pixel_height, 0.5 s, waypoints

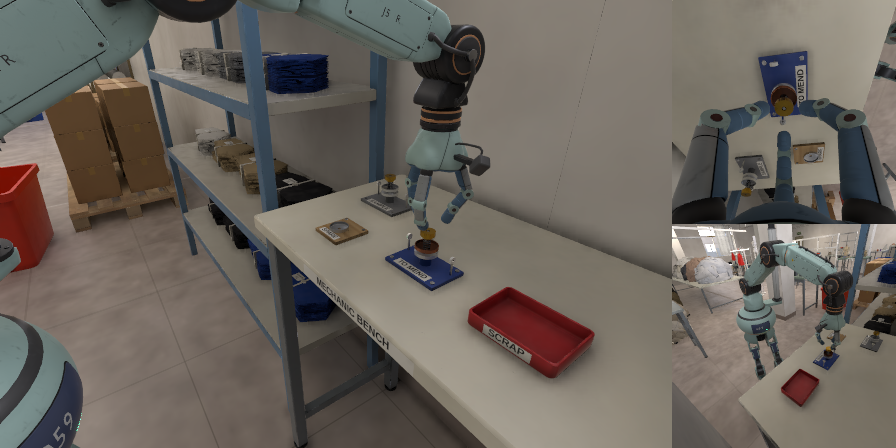R 151 285 578, -1 100 1, -100 -1 6, 40, tips 0 -27 146, 25 14 146, -25 14 146. Base. Camera 390, -1 46 89, 100 3 0

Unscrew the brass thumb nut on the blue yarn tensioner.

R428214106500510499499t500500500i499500500m501499500 B500500500
